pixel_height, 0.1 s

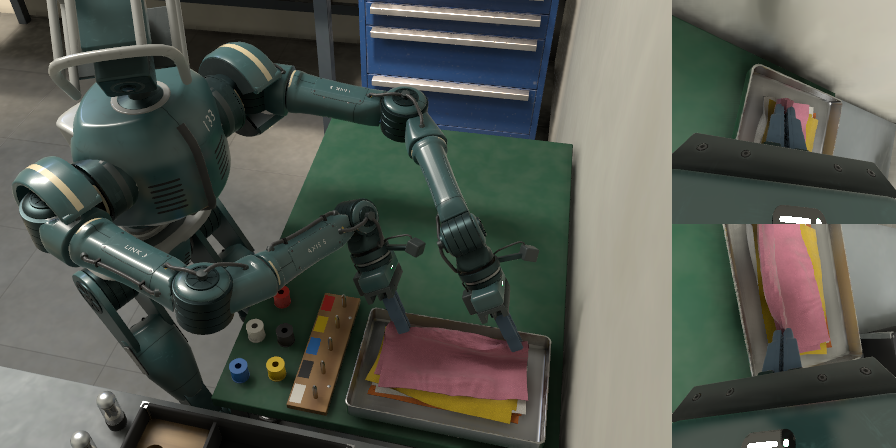R 60 1018 773, 35 80 -48, -21 -43 -88, 2. L 246 1014 725, 41 78 -48, -22 -42 -88, 3. Base. Camera 1076, -4 70 71, 100 6 0

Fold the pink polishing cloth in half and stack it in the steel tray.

R400324068500500500498 L514341072500500500498 B500500500
